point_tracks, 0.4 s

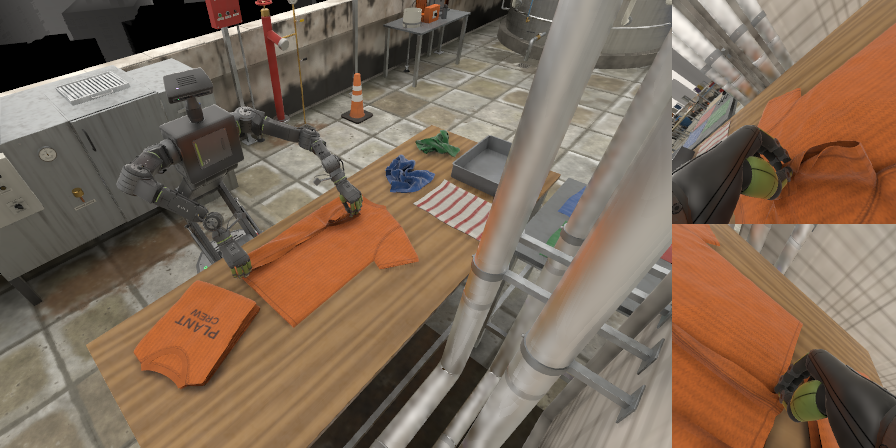R -341 176 1390, 4 73 68, 70 46 -54, 0, tips 15 51 119, 21 55 125, 4 55 124, -12 51 122, -28 53 110. L 61 -48 1588, 10 77 62, -69 -40 60, 0, tips 16 -46 121, 21 -59 126, 4 -56 124, -12 -53 122, -27 -55 109. Base. Camera 1113, -4 -73 -68
0: (237.2, 247.8, 1.308)
1: (242.6, 268.4, 1.395)
2: (245.6, 271.3, 1.384)
3: (0.015, 0.051, 0.119)
4: (0.021, 0.055, 0.125)
5: (0.004, 0.055, 0.124)
6: (-0.012, 0.051, 0.122)
7: (-0.028, 0.053, 0.110)
10: (346.8, 188.5, 1.513)
11: (347.4, 210.9, 1.594)
12: (350.8, 212.7, 1.582)
13: (0.016, -0.046, 0.121)
14: (0.021, -0.059, 0.126)
15: (0.004, -0.056, 0.124)
16: (-0.012, -0.053, 0.122)
17: (-0.027, -0.055, 0.109)
base: (0.000, 0.000, 0.000)

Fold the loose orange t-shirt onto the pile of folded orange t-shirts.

0: (237.2, 248.6, 1.311)
1: (242.7, 269.1, 1.398)
2: (245.7, 272.0, 1.387)
3: (0.018, 0.065, 0.111)
4: (0.020, 0.040, 0.118)
5: (0.005, 0.049, 0.121)
6: (-0.012, 0.052, 0.122)
10: (347.1, 190.9, 1.520)
11: (347.7, 213.1, 1.601)
12: (351.0, 214.9, 1.589)
13: (0.019, -0.067, 0.110)
14: (0.020, -0.041, 0.118)
15: (0.004, -0.051, 0.121)
16: (-0.012, -0.054, 0.122)
